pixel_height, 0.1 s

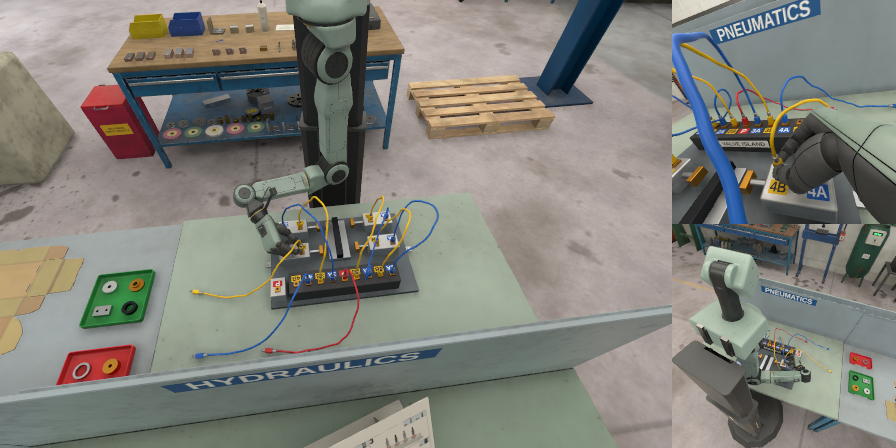R -142 937 631, 73 69 1, 3 -1 -100, 0, tips 20 44 148, 22 70 149, 8 54 76, -14 51 67. Base. Camera 1033, -1 79 62, 100 1 0

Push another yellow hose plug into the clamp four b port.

R298247092501500500500t504533485i507464481m500500500r500499500 B500500500
